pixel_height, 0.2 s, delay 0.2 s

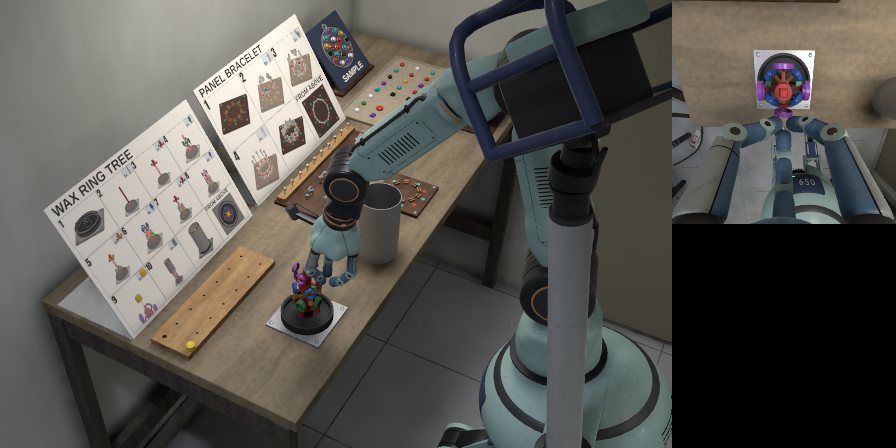R -6 1051 1075, -14 99 8, 85 8 53, 7, tips 0 -11 146, 10 6 146, -11 6 147. Base. Camera 1186, 1 65 76, 100 -1 0

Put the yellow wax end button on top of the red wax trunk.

R323275135499504498499t500499501i500500501m500500500
